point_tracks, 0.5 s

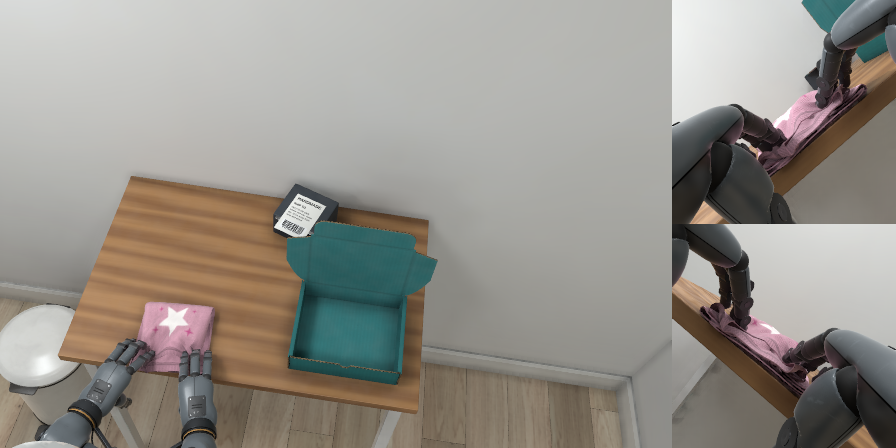R -298 334 1384, -14 -1 99, -6 -100 -1, 96, tips 17 -13 122, 29 108 123, 6 107 125, -18 107 121. L -414 315 1382, 16 4 99, -35 94 1, 96, tips 17 13 122, 28 -97 126, 6 -107 125, -18 -107 121. Base. Camera 1323, 8 -59 -81
0: (187.6, 398.8, 1.265)
1: (193.8, 411.1, 1.384)
2: (190.2, 355.7, 1.383)
3: (0.017, -0.013, 0.122)
4: (0.029, 0.108, 0.123)
5: (0.006, 0.107, 0.125)
6: (-0.018, 0.107, 0.121)
10: (107.0, 385.9, 1.264)
11: (126.3, 400.6, 1.383)
12: (145.3, 348.4, 1.382)
13: (0.017, 0.013, 0.122)
14: (0.028, -0.097, 0.126)
15: (0.006, -0.107, 0.125)
16: (-0.018, -0.107, 0.121)
base: (0.000, 0.000, 0.000)

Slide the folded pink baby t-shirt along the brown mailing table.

0: (186.6, 405.1, 1.264)
1: (193.0, 413.6, 1.387)
2: (189.1, 358.9, 1.379)
4: (0.029, 0.107, 0.123)
10: (105.4, 392.4, 1.265)
11: (126.3, 403.7, 1.386)
12: (144.1, 352.4, 1.380)
14: (0.027, -0.092, 0.127)
15: (0.006, -0.106, 0.124)
